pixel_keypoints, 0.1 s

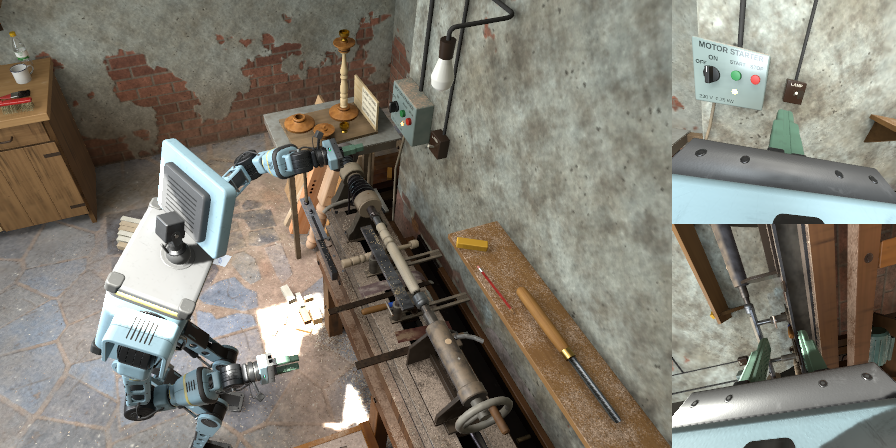R -134 455 1733, 96 -17 22, -4 71 71, 40. L 82 -265 1829, 96 -25 10, 25 70 -66, 0. Base. Camera 2450, -1 -69 -72

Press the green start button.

R423717500 L489397500523388498521380502 B508484499
